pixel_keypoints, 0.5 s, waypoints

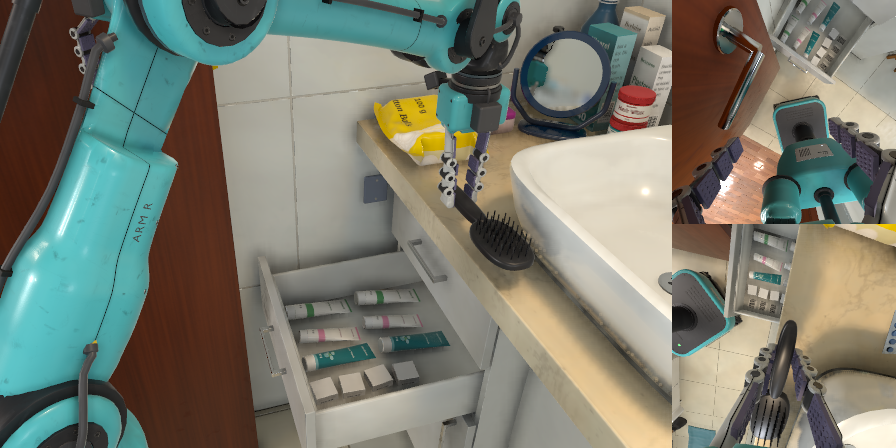R 182 -48 861, 0 82 57, 95 -17 25, 23. L -281 -177 805, 0 82 57, 88 27 -39, 116. Camera 1349, 0 -82 -57

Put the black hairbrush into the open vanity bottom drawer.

R563322534551432537563429530 L260143474318293476245266477
